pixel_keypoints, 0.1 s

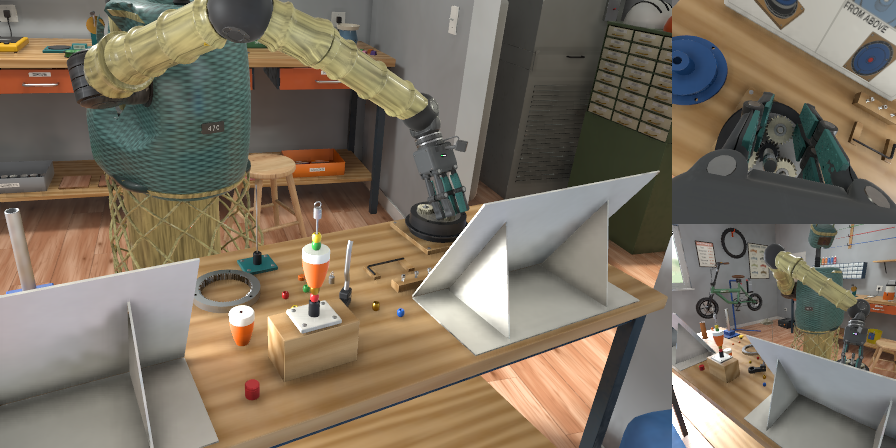R 263 -37 1303, 31 95 -1, -77 25 -59, 37. Camera 613, 5 -90 -44

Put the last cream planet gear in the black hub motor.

R597401500623470503603481497
